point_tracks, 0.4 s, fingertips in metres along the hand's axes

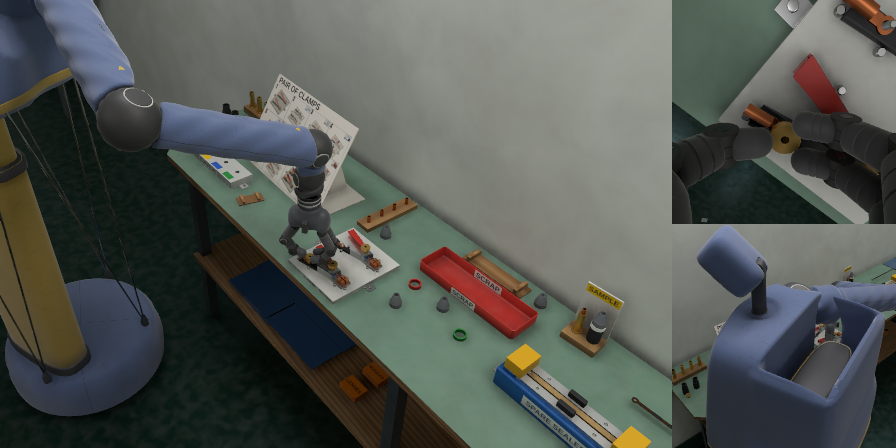R -71 88 1688, -2 78 63, 97 16 -17, 13, tips 0 -20 158, 15 15 160, -15 17 160. Base. Camera 1163, 2 -78 -63
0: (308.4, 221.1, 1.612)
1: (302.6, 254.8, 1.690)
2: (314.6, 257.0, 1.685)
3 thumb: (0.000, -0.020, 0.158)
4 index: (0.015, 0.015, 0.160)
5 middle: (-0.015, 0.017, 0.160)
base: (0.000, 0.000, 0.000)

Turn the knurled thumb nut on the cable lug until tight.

0: (307.8, 221.6, 1.613)
1: (302.9, 254.3, 1.694)
2: (313.2, 258.5, 1.682)
4 index: (0.015, 0.016, 0.160)
